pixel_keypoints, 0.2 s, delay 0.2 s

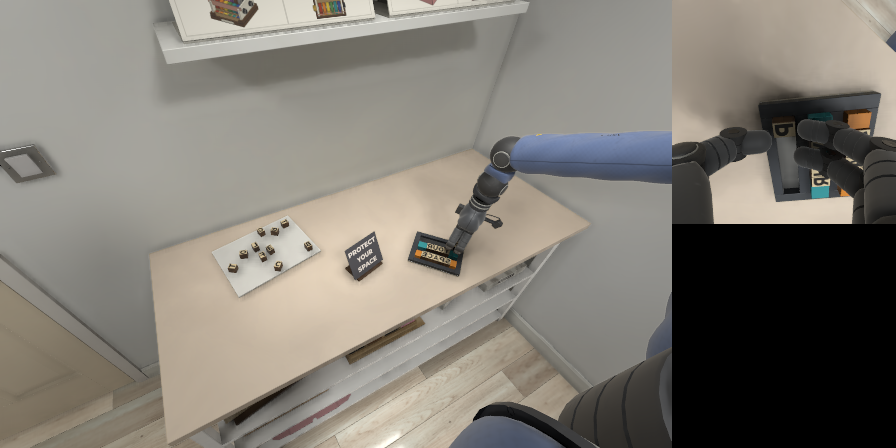R 406 65 1033, -10 68 73, -54 58 -61, 24, tips 0 -24 159, 15 23 161, -15 21 160. Camera 809, 0 -71 -70

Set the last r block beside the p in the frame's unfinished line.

R631478473619509479614524473t500500500i500500500m500500500
